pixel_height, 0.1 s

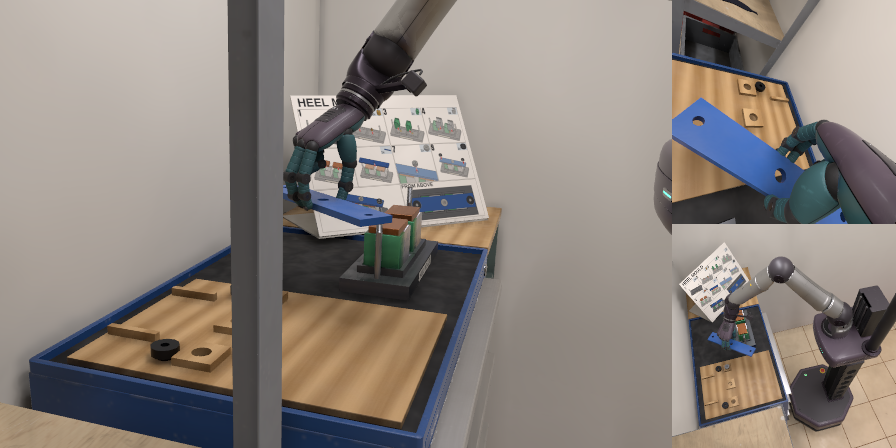R -12 200 933, -1 100 0, -84 -1 -54, 46, tips 15 18 124, 24 79 125, 6 79 125, -10 43 56, -22 42 51. Base. Camera 357, 1 25 97, 100 -3 0

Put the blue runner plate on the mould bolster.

R354189159500538499485t503531491i498483497m499485496r500501500l501499501 B500500500
